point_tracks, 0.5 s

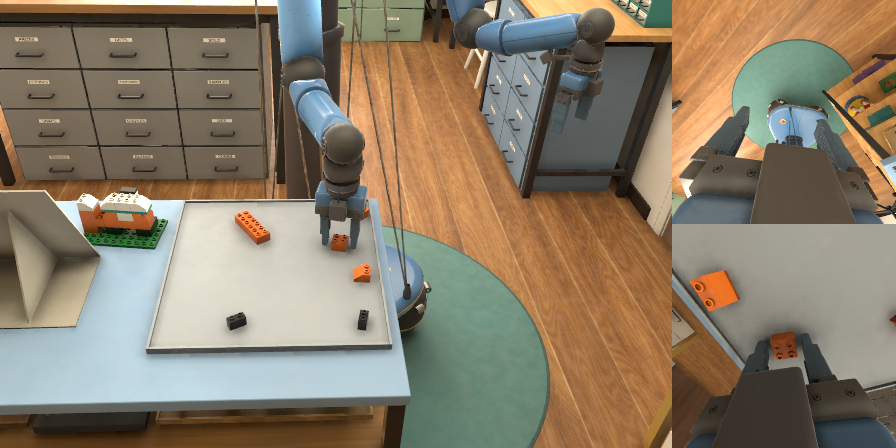R 8 30 1303, -2 80 60, -98 -12 13, 48. L 545 -241 1485, -2 80 60, -74 39 -55, 94. Base. Camera 1698, 2 -80 -60
0: (340.6, 189.3, 1.230)
1: (355.3, 240.0, 1.298)
2: (322.5, 235.8, 1.307)
10: (582.0, 71.1, 1.413)
11: (555.3, 127.1, 1.454)
12: (581.7, 112.2, 1.516)
base: (0.000, 0.000, 0.000)

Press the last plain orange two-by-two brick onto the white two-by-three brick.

0: (340.5, 189.9, 1.231)
1: (343.6, 239.1, 1.303)
2: (334.0, 237.8, 1.305)
10: (581.9, 71.0, 1.413)
11: (555.2, 127.1, 1.454)
12: (581.6, 112.2, 1.516)
